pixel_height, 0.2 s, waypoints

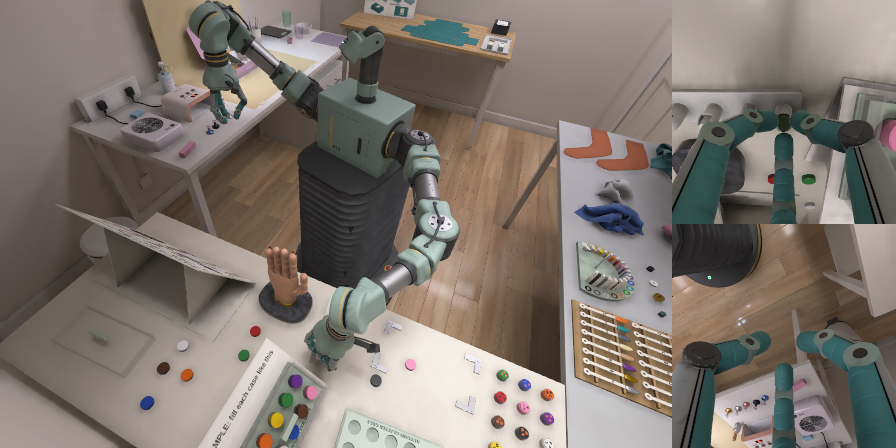R -292 522 909, 1 100 0, -99 1 -15, 28, tips 0 -22 147, 19 11 147, -19 11 146. L 13 796 319, -20 98 6, 25 11 -96, 14, tips 0 15 147, 13 -7 147, -13 -7 147. Base. Camera 844, 4 73 68, 100 -6 0

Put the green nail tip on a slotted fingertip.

R227114322500500500501i500500500m500500500 L322350048500500500489t500496500i496502500m504502500 B500500500
